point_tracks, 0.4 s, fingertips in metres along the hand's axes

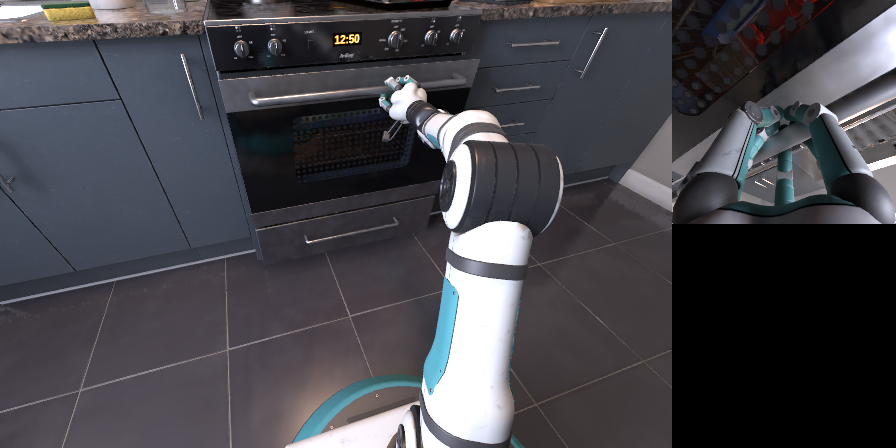R 161 -387 853, -29 -67 68, 2 -72 -70, 14, tips 0 -13 146, 12 -4 146, 8 14 148, -8 13 148, -12 -4 147. Base. Head -16 41. Camera 1018, 0 -75 -66
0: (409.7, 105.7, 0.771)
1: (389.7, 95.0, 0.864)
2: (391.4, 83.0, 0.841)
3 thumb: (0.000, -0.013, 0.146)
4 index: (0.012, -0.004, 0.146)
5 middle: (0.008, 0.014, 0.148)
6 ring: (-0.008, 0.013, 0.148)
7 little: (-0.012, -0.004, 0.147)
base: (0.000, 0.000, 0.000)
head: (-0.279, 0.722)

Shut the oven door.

0: (408.0, 103.6, 0.778)
1: (388.7, 90.9, 0.867)
2: (389.7, 83.8, 0.853)
4 index: (0.011, -0.003, 0.146)
5 middle: (0.006, 0.007, 0.145)
6 ring: (-0.006, 0.006, 0.144)
7 little: (-0.011, -0.002, 0.146)
